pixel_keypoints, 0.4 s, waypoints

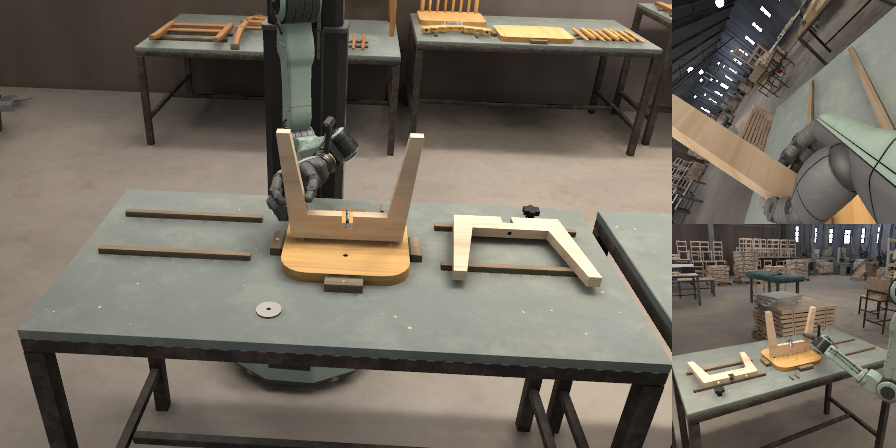R -90 -52 1393, 9 58 -81, -97 24 7, 36, tips 20 27 149, 27 81 150, 5 85 150, -16 87 145. Base. Camera 753, 2 -87 -49

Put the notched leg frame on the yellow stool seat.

R457426503468464503449471503t508532489i499483495m501491497r500495499
